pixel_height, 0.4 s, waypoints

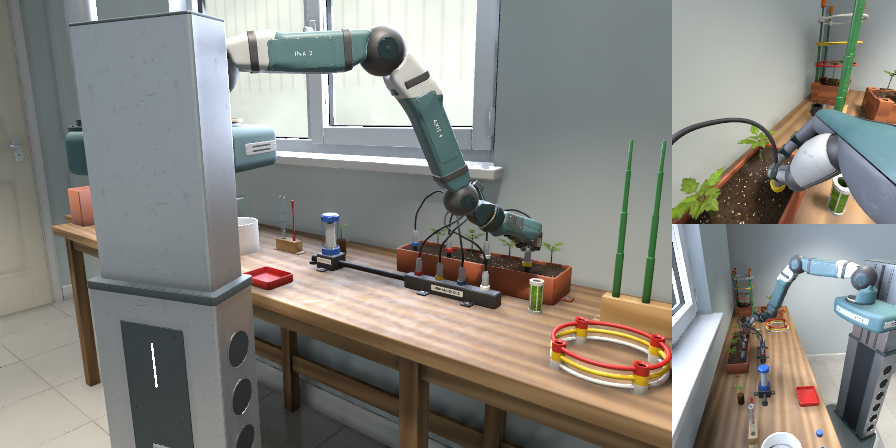R 449 336 1182, 38 73 57, 86 -5 -50, 0, tips 17 37 124, 18 55 126, 7 45 64. Base. Camera 459, -1 22 98, 100 2 0

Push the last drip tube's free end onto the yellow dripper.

R527247124500500500517t498488500i497514500m500499507 B500500500
